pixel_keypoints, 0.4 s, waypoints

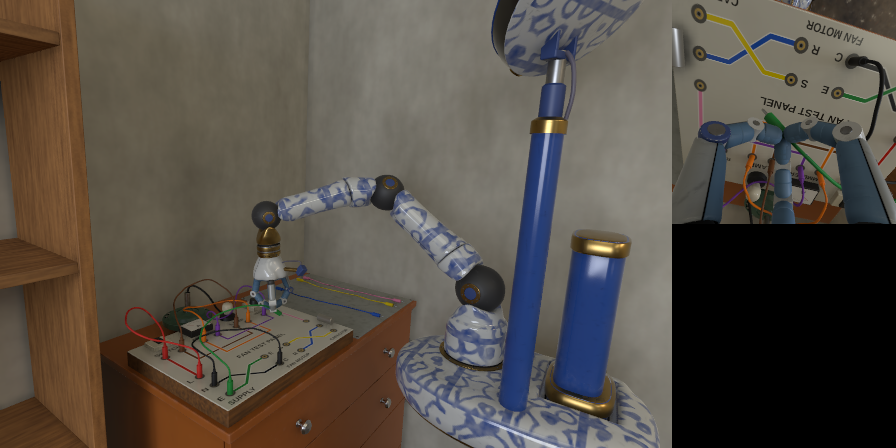R -167 225 1035, 3 98 20, -76 15 -63, 4, tips 0 -11 130, 9 4 132, -9 3 133. Base. Camera 1439, 4 -98 -18

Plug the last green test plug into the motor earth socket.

R444558492439626467433626471t500502500i493497495m509497494 B500500500
